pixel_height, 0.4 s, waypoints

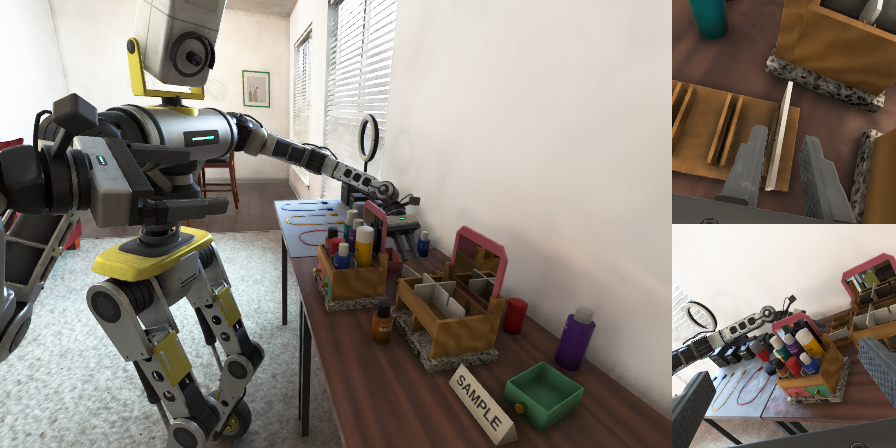R -180 94 425, 68 10 72, 64 39 -66, 110. L 229 375 836, 29 71 -65, -91 0 -41, 26. Base. Camera 473, 2 33 94, 100 -5 0

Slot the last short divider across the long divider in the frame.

R197178379 L408269056500500500500 B500500500
